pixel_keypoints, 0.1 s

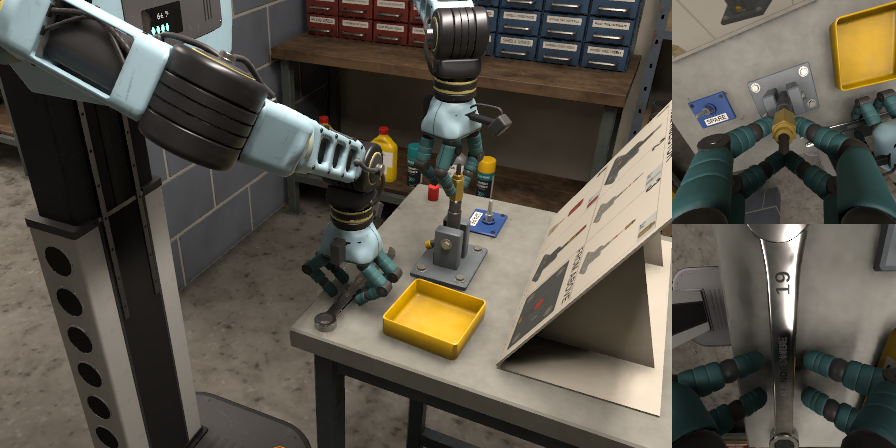R 24 110 956, 1 86 51, 89 22 -40, 29, tips 19 -22 109, 19 23 109, -19 23 109, -19 -23 109. L 167 -64 958, 2 86 51, -72 36 -59, 12, tips 19 14 130, 19 -14 131, -19 -4 127, -19 6 127. Base. Camera 575, -1 -86 -51

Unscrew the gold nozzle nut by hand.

R515506500499600501530615499t500499500i500501500m500501499r500500500 L612326490606444492607435490t499480491i500531482m500519488r500480488 B500500500
